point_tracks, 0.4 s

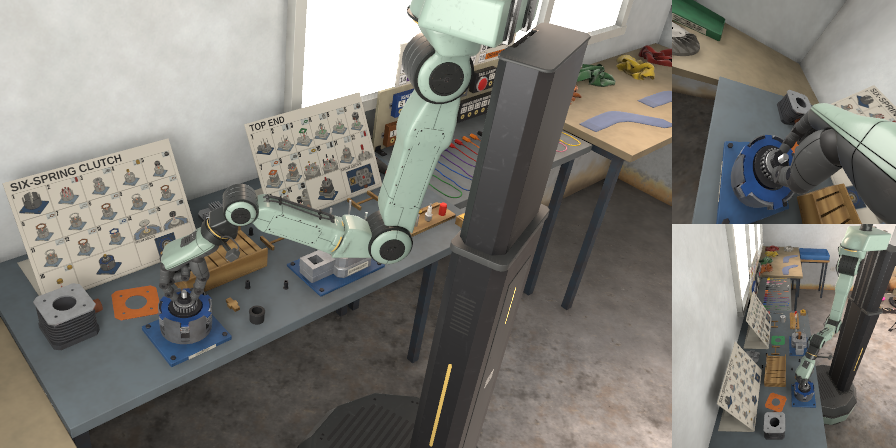R -338 157 1566, -8 82 57, -99 -2 -10, 10, tips 17 36 148, 22 77 149, 8 52 77, -13 50 69. Base. Camera 1178, 8 -81 -58
0: (180.7, 250.5, 1.497)
1: (190.2, 293.3, 1.567)
2: (176.5, 293.2, 1.564)
3: (0.017, 0.036, 0.148)
4: (0.022, 0.077, 0.149)
5: (0.008, 0.052, 0.077)
6: (-0.013, 0.050, 0.069)
base: (0.000, 0.000, 0.000)

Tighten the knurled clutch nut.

0: (180.8, 250.9, 1.498)
1: (187.8, 294.1, 1.566)
2: (178.9, 293.1, 1.567)
3: (0.025, 0.065, 0.137)
4: (0.026, 0.051, 0.140)
5: (0.008, 0.054, 0.076)
6: (-0.014, 0.052, 0.068)
